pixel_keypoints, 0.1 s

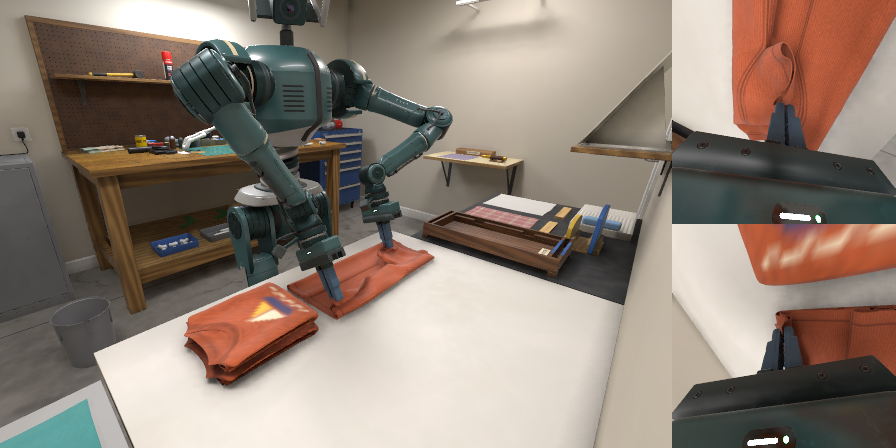R -1 155 695, 37 93 -5, -61 28 74, 4. L 154 59 945, 24 96 11, -68 8 73, 2. Base. Camera 430, 1 -94 -35

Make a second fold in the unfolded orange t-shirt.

R480528501501604504496605497 L541471503548529499552529506 B500500500
